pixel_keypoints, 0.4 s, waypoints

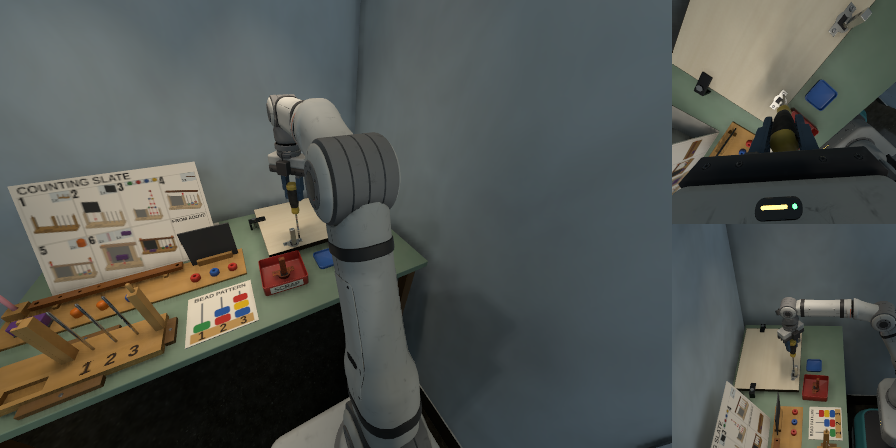R -124 -86 664, 0 83 56, 93 21 -30, 31. Base. Camera 515, 0 -82 -58

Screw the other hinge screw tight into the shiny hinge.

R454400509455459495461459522 B500500500
